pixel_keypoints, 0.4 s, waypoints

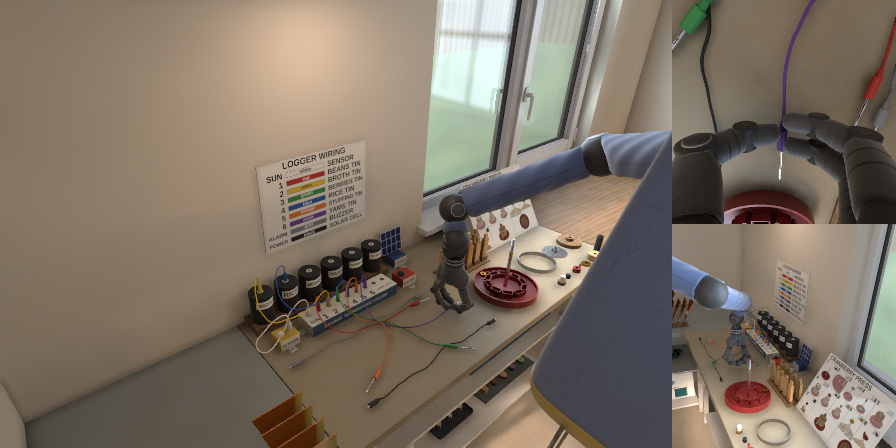R 380 274 1399, 8 86 50, -59 -36 72, 3, tips 0 -16 158, 15 8 160, -15 12 160. Base. Camera 937, -3 -89 -46

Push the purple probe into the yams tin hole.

R620549456613591470609588464t500506498i500495497m500495498 B500500500
